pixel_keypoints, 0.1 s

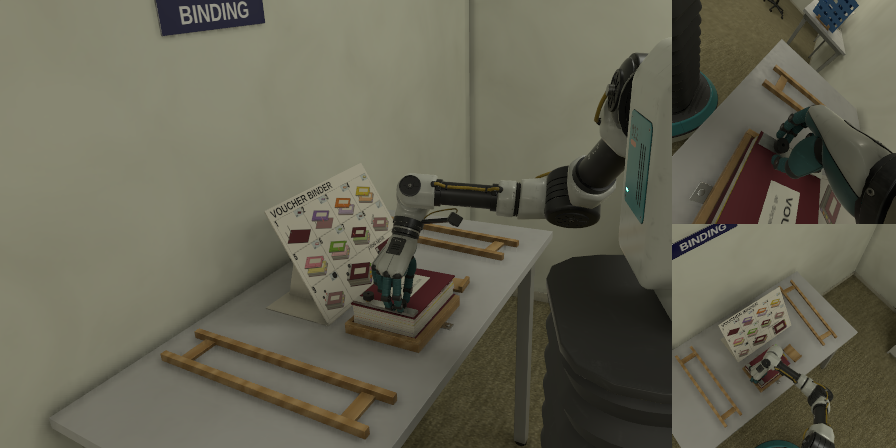R 138 164 1218, 9 93 36, -58 34 -74, 25, tips 15 27 125, 24 67 125, 6 67 125, -10 40 65, -21 39 59. Base. Camera 696, -9 -93 -36

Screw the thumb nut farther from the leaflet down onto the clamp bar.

R560536500567607498560620500t500503500i500497500m500497500r500500500l500500500 B500500500
